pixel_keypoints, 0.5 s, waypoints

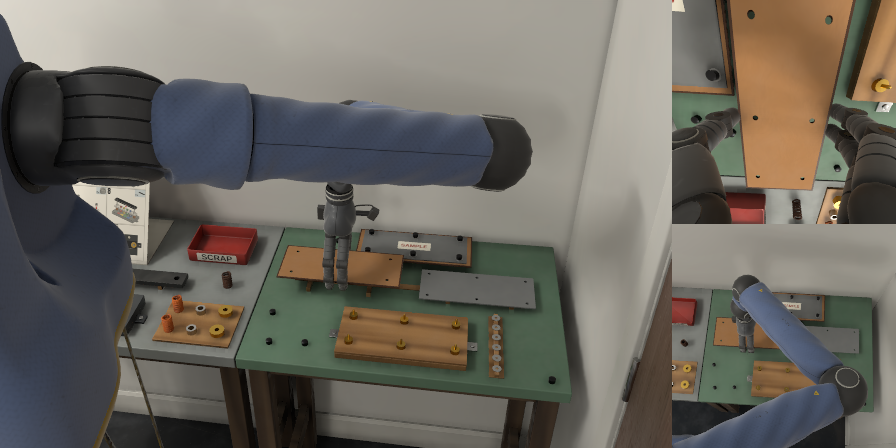R 12 89 1663, 2 81 58, -17 57 -80, 116, tips 0 -70 177, 15 68 178, -15 69 179. Base. Camera 1909, -3 -82 -57

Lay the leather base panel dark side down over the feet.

R525515459529555458521606463t500509500i500492501m500494501 B500500500
